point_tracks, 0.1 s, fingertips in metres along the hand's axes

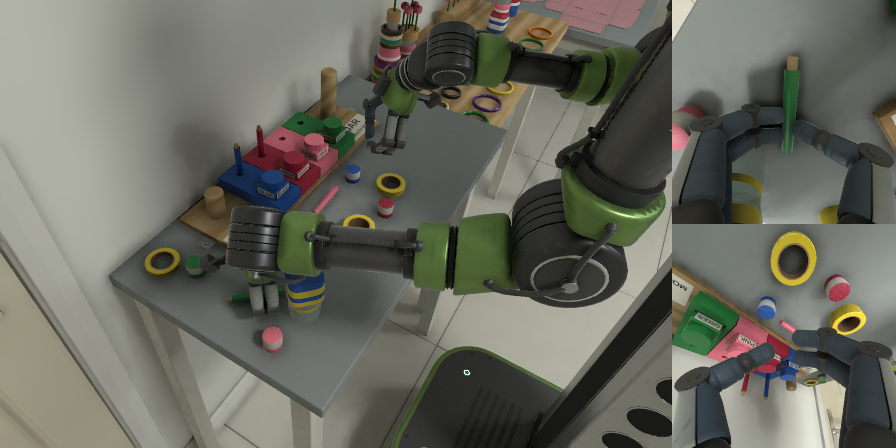R 65 -149 944, -38 70 61, 32 72 -62, 17, tips 0 -17 129, 12 16 131, -12 16 130. L -118 121 833, -4 69 73, -20 -72 67, 6, tips 0 16 127, 12 -8 129, -12 -6 129. Base. Camera 689, 3 -69 -72
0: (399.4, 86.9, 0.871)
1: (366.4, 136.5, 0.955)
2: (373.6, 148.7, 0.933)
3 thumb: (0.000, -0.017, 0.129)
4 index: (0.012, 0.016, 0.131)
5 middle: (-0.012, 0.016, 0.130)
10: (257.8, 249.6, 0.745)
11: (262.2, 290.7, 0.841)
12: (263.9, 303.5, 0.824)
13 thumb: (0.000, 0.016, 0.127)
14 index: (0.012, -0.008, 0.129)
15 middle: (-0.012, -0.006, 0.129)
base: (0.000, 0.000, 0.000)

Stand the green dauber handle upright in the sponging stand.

0: (392.1, 85.0, 0.875)
1: (363.6, 139.6, 0.954)
2: (369.9, 149.8, 0.927)
3 thumb: (0.000, -0.018, 0.129)
5 middle: (-0.012, 0.017, 0.131)
10: (258.5, 240.0, 0.738)
11: (262.1, 284.2, 0.831)
12: (262.9, 294.2, 0.818)
13 thumb: (0.000, 0.008, 0.123)
14 index: (0.012, -0.002, 0.127)
15 middle: (-0.012, 0.000, 0.126)
